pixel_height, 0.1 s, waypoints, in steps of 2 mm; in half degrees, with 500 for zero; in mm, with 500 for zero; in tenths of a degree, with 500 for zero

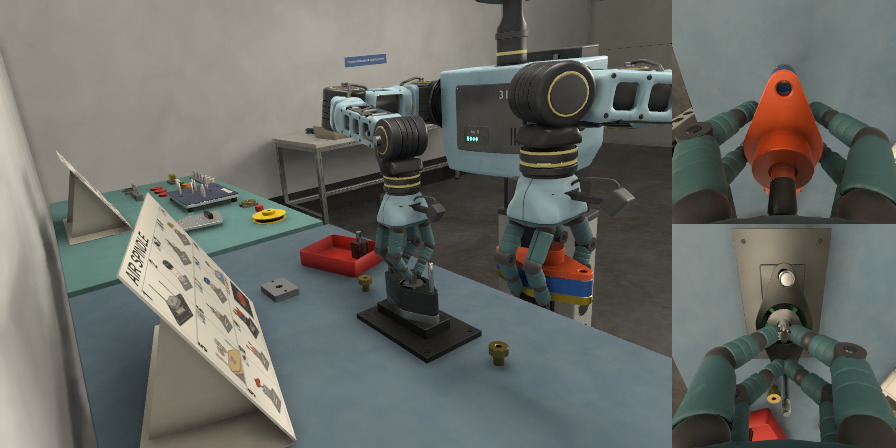R 85 330 763, -3 100 -1, -85 -3 -53, 5, tips 19 -10 131, 19 11 131, -19 5 130, -19 -5 130. L 226 266 533, 0 100 0, -85 0 -53, 42, tips 18 29 131, 19 -29 131, -19 -30 131, -19 29 131. Base. Camera 1297, -3 30 95, 99 11 0

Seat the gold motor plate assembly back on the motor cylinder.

R405266484500500500495t500503499i500494497m500496498r500504498 L544278516500500500485t500477493i503539483m503539481r503462482 B500500500
